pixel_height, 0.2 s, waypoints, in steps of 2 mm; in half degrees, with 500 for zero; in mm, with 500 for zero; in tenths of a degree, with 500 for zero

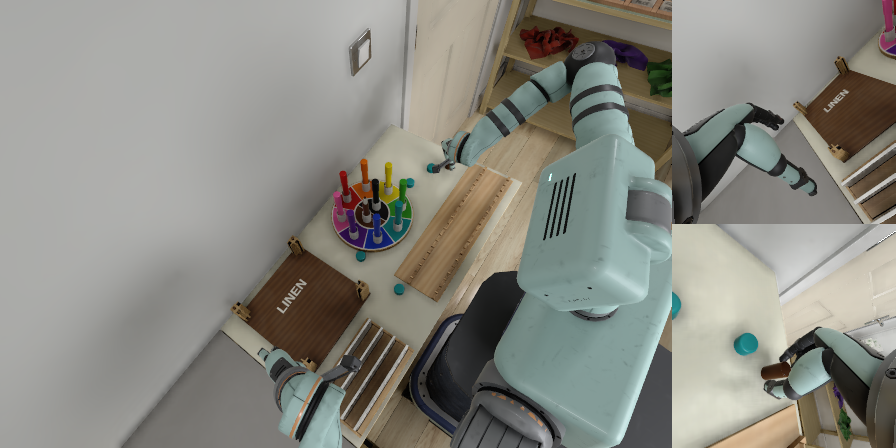R 233 910 683, 14 99 2, -14 0 99, 20, tips 13 17 104, 13 62 105, 5 36 62. L -160 678 76, 0 100 0, 80 0 -60, 81, tips 13 10 103, 18 -89 104, 3 -90 105. Base. Camera 1684, -11 87 47, 99 12 0

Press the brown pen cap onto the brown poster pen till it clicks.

R448162384500500500495t500504500i500496500m500500499 L292369503 B500500500
